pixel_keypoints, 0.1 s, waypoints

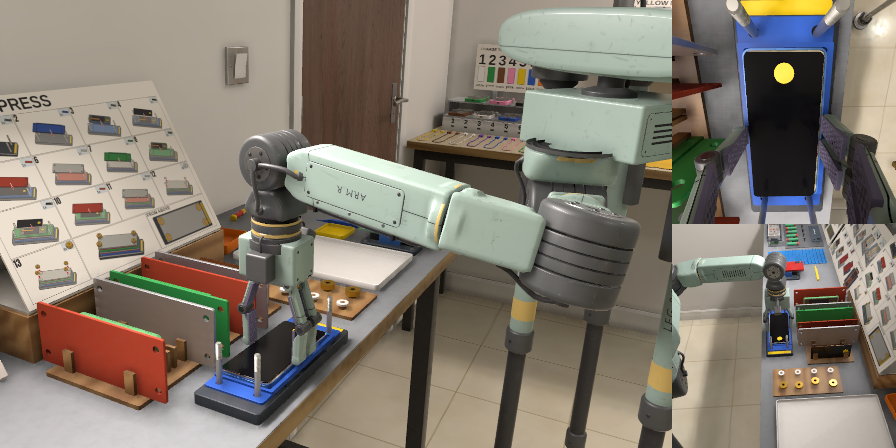R -80 155 855, -3 95 31, 89 17 -43, 72. Base. Camera 1306, 3 -95 -31

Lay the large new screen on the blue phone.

R441546501411657501471684500 B500500500
